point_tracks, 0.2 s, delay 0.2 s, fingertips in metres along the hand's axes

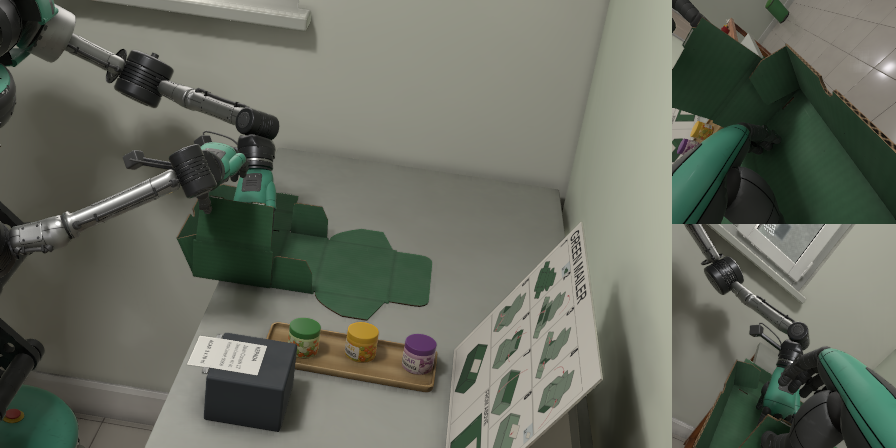R -205 -56 1869, -1 56 83, 22 -81 55, 53, tips 15 12 124, 21 80 125, 4 81 125, -13 82 122, -28 84 109. L -155 40 2023, 7 90 42, 11 -43 90, 96, tips 12 17 120, 20 -111 121, 3 -111 122, -12 -112 119, -28 -110 98. Base. Camera 975, 11 -89 -45
0: (206.0, 145.1, 1.770)
1: (205.8, 206.8, 1.849)
2: (217.8, 172.1, 1.889)
3 thumb: (0.015, 0.012, 0.124)
4 index: (0.021, 0.080, 0.125)
5 middle: (0.004, 0.081, 0.125)
6 ring: (-0.013, 0.082, 0.122)
7 little: (-0.028, 0.084, 0.109)
10: (242.1, 184.3, 1.972)
11: (254.9, 231.3, 2.075)
12: (243.3, 260.0, 1.971)
13 thumb: (0.012, 0.017, 0.120)
14 index: (0.020, -0.111, 0.121)
15 middle: (0.003, -0.111, 0.122)
16 ring: (-0.012, -0.112, 0.119)
17 little: (-0.028, -0.110, 0.098)
base: (0.000, 0.000, 0.000)

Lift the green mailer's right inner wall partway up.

0: (196.8, 163.1, 1.732)
1: (200.4, 222.9, 1.816)
2: (215.6, 187.8, 1.851)
3 thumb: (0.016, 0.014, 0.125)
4 index: (0.021, 0.081, 0.125)
7 little: (-0.027, 0.084, 0.109)
10: (242.4, 188.5, 1.978)
11: (254.6, 235.2, 2.081)
12: (243.0, 264.0, 1.977)
13 thumb: (0.015, 0.016, 0.120)
14 index: (0.021, -0.111, 0.121)
15 middle: (0.004, -0.111, 0.122)
